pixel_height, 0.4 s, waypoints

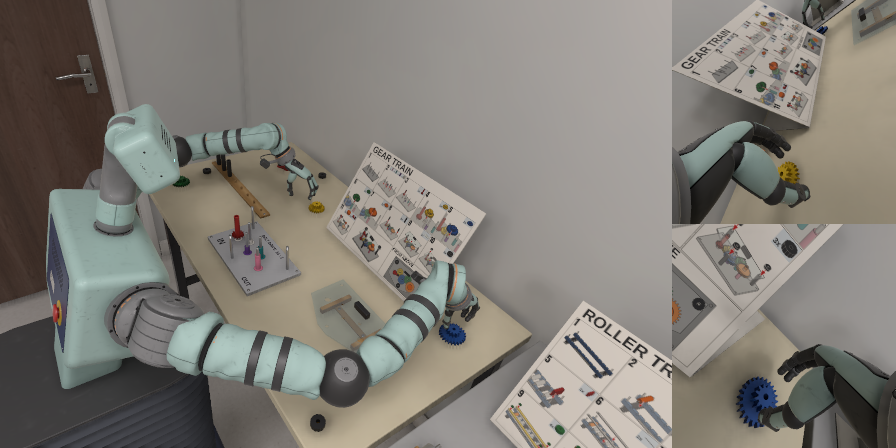R 337 754 683, 0 100 0, 86 0 51, 47, tips 13 10 105, 20 69 105, 5 69 106. L -59 724 1144, 0 100 -2, -99 0 13, 47, tips 13 -9 105, 20 -69 106, 5 -69 106. Base. Camera 807, 4 59 81, 100 -7 0

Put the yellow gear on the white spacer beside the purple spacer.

R455320050500500500501t500500500i500500500m500499499 L314192068502463500501t500500500i500500500m500500500 B500500500
